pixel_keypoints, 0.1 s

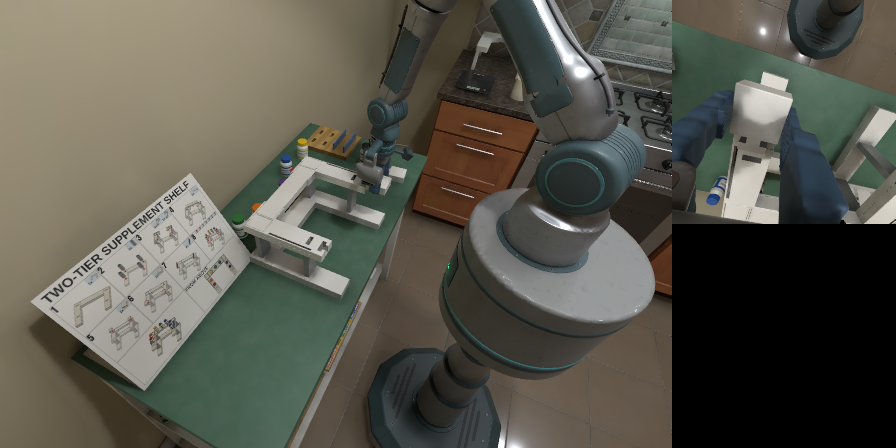R 115 -105 1044, -4 69 72, -42 64 -64, 57. Base. Camera 844, 4 -69 -72

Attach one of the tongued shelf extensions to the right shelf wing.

R543397503541437500533457506 B500500500
